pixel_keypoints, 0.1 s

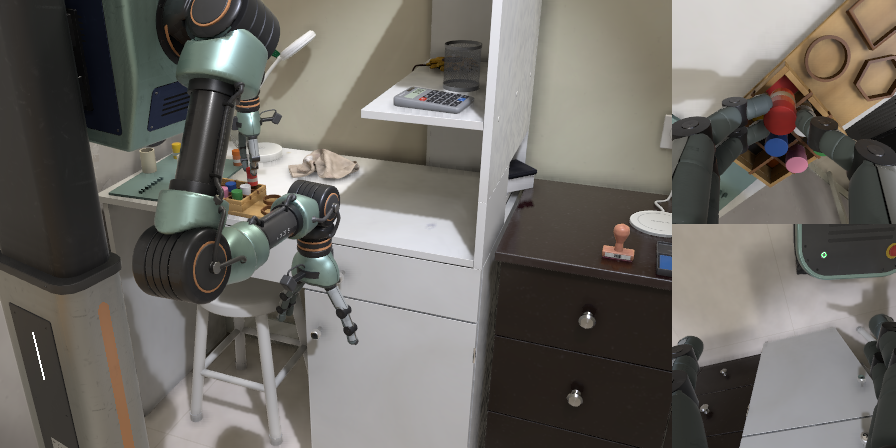R -33 177 1258, 2 90 43, -82 -23 52, 126, tips 0 -75 146, 12 74 147, -12 74 147. L -208 -141 1749, 2 90 43, 33 40 -85, 17, tips 0 17 145, 12 -17 147, -12 -18 147. Base. Camera 1462, -2 -90 -43

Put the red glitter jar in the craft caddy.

R478558500 L412346501417418504415413497t500490496i500509497m500510497 B500500500
